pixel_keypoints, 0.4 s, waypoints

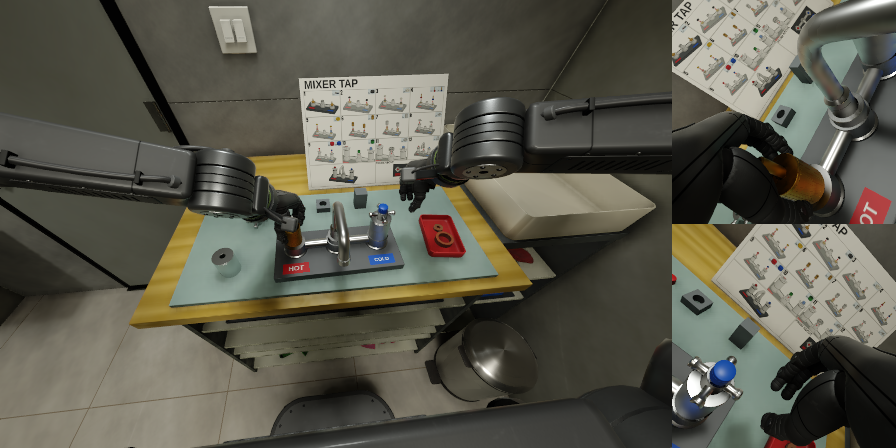R 147 -45 446, 0 67 74, -9 -74 67, 20, tips 13 23 105, 20 56 105, 5 56 105, -8 34 55, -18 33 50. L -92 12 455, -1 68 73, -32 69 -65, 41, tips 13 -13 105, 20 -66 105, 5 -66 105, -8 -33 55, -18 -33 50. Base. Head -6 48. Camera 445, 0 -67 -74

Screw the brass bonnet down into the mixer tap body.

R591381501t500500500i500500500m500500500r500500500l500500500 L444434496453519510457493491t500493500i500508500m500508500r500500499l500500499 B500500500
